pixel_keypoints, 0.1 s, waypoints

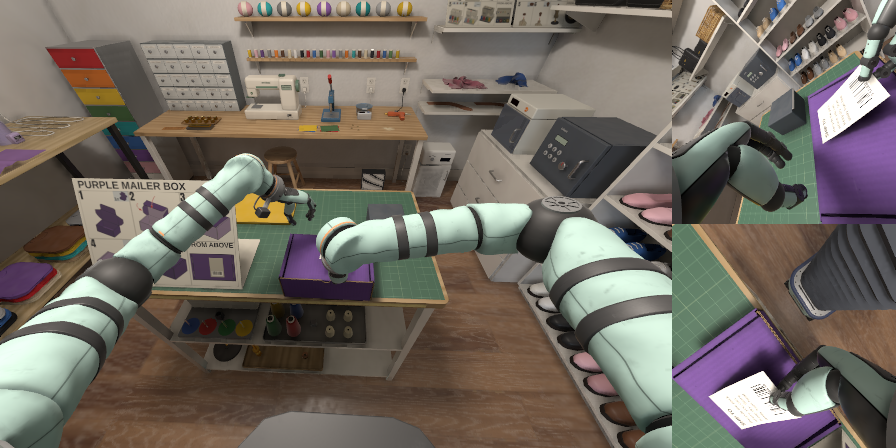R 2 83 580, -10 -26 96, -6 97 25, 0, tips 13 37 104, 14 47 104, 5 37 54. L -94 -13 652, 3 69 73, -88 36 -31, 31, tips 12 -18 104, 18 -61 105, 3 -61 105. Base. Head 3 41. Camera 602, 0 -72 -69

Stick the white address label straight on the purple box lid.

R505586505500548507500559505t500505498i500495498m500500501 L469446493467502496481494492t500499500i500500500m500500500 B500499501 E503501
